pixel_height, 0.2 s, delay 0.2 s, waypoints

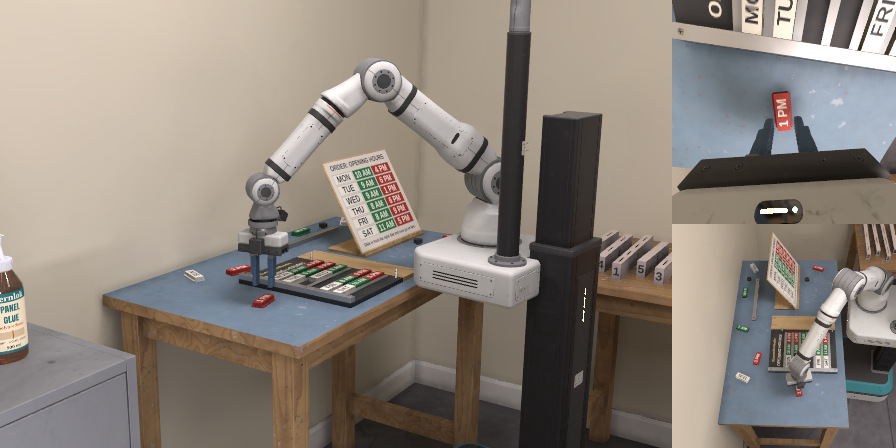R -171 612 1938, -1 100 0, 93 0 -36, 29. Base. Camera 669, 0 24 97, 100 0 0

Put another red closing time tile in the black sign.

R262283049500501500511 B500500500
